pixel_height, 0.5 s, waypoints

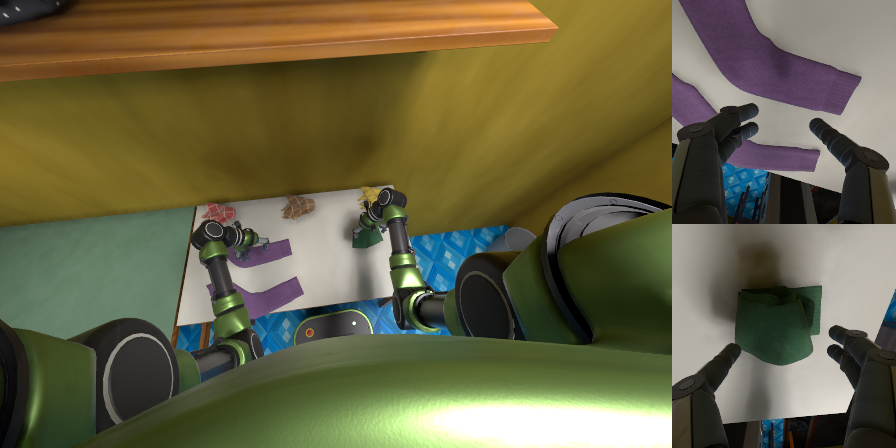R 142 865 402, 10 99 3, 96 -10 25, 97, tips 0 -58 146, 12 56 147, -12 56 147. L -315 833 302, 0 100 0, 89 0 45, 56, tips 0 37 145, 12 -36 146, -12 -36 146. Base. Head -11 63. Camera 945, 0 89 45, 100 0 0

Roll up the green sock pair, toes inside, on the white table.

R367232077498501502488t500509500i500492500m500492500 L255251112500500500501t500501500i500499500m500500500 B500500500 E500500
